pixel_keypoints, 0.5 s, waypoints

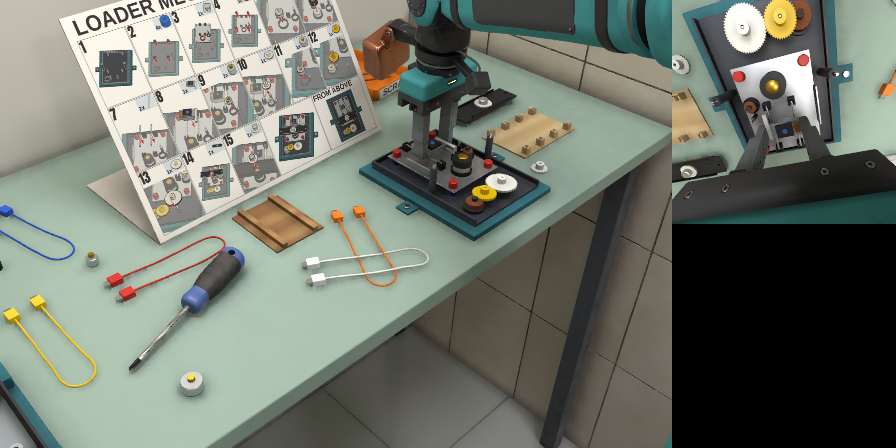R 141 -118 1084, 0 79 61, -74 41 -53, 43. Base. Camera 1460, 0 -80 -61

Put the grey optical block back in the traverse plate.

R602265501612363504576392497 B500500500
